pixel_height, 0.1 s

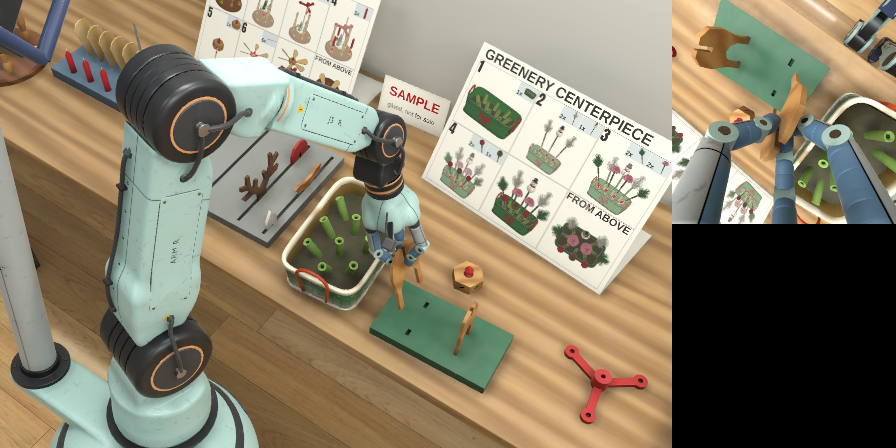R 110 1007 750, 22 96 -15, -81 27 52, 1, tips 0 -12 146, 5 4 145, -6 4 145. Base. Camera 1161, 0 78 63, 100 0 0

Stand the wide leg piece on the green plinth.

R409274129499500498509t500518489i481487485m520487485
